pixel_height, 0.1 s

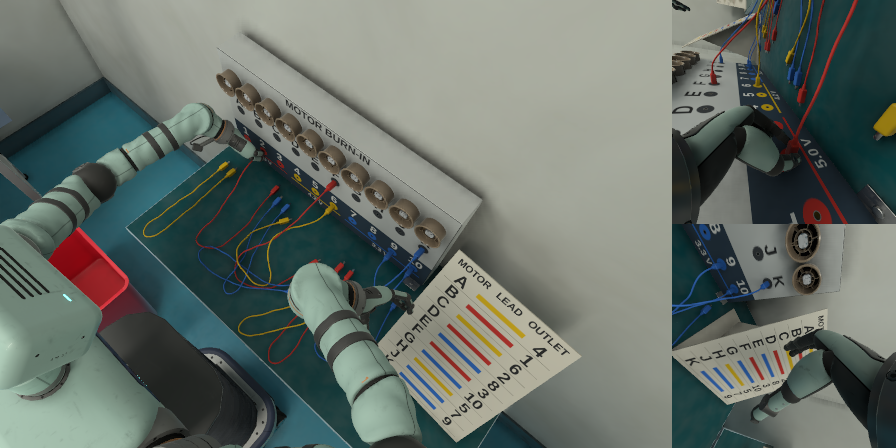R 123 790 197, 36 82 -45, 78 0 62, 81, tips 13 -10 103, 18 89 104, 3 90 105. L -182 1008 733, 37 82 44, -77 0 64, 9, tips 13 -24 104, 13 -54 105, 5 -38 53. Base. Camera 1075, 3 89 45, 100 -4 0

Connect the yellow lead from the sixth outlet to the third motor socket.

R385322285t500500500i500500500 L258153067500500500504t500502500i500497500m500500505
